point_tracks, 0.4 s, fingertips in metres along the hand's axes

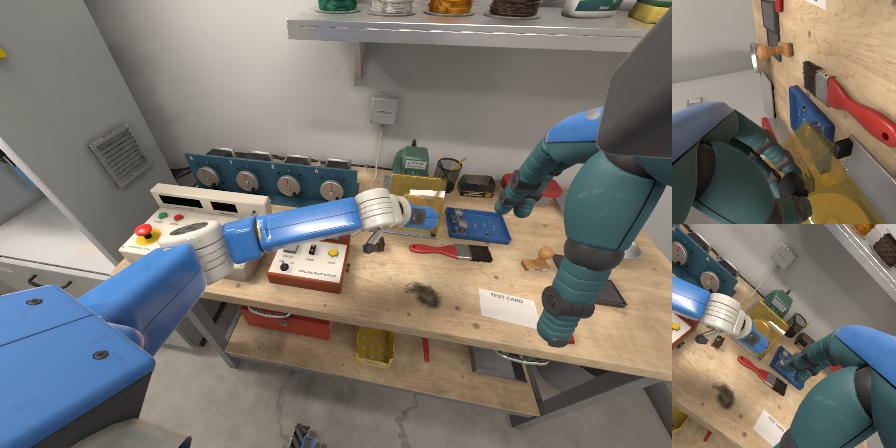R 146 21 201, 0 71 70, 24 -68 69, 96, tips 15 -12 123, 21 106 124, 4 106 125. L 203 -20 684, 15 -12 98, -98 -13 13, 9, tips 16 -32 124, 22 -61 125, 4 -52 124. Base. Camera 1492, 0 -71 -70
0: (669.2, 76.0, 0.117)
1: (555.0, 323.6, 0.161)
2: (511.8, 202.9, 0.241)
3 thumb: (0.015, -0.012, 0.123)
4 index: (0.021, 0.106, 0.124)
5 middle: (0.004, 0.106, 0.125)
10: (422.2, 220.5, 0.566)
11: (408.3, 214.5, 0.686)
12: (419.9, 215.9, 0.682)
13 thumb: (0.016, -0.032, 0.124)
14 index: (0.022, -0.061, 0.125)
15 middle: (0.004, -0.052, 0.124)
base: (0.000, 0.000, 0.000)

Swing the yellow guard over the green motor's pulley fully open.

0: (669.4, 76.4, 0.117)
1: (555.1, 324.2, 0.160)
2: (511.9, 203.1, 0.241)
10: (432.2, 189.3, 0.514)
11: (416.8, 190.7, 0.633)
12: (425.4, 191.6, 0.631)
13 thumb: (0.016, -0.050, 0.119)
14 index: (0.020, -0.045, 0.120)
15 middle: (0.004, -0.046, 0.122)
